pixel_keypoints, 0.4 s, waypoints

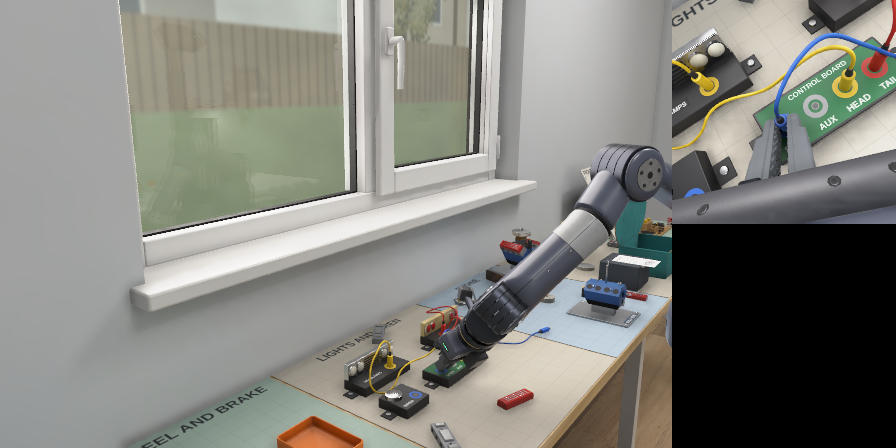R 219 281 1129, -29 60 74, 88 -15 46, 9. Base. Camera 1327, -2 -98 -22

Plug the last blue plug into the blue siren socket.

R636664497599708494617700500 B500500500
